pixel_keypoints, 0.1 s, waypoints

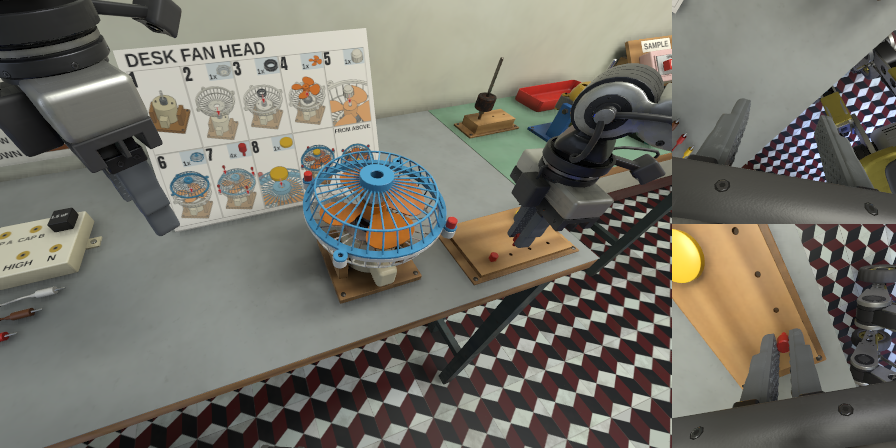R 286 17 452, 0 68 73, 11 73 -68, 11. L -178 -20 273, 0 68 73, 75 49 -45, 58. Base. Head 2 47. Camera 413, 0 -68 -73

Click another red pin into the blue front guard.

R710394160649514230663530243 L220258499330496500292440500 B500500500 E499500
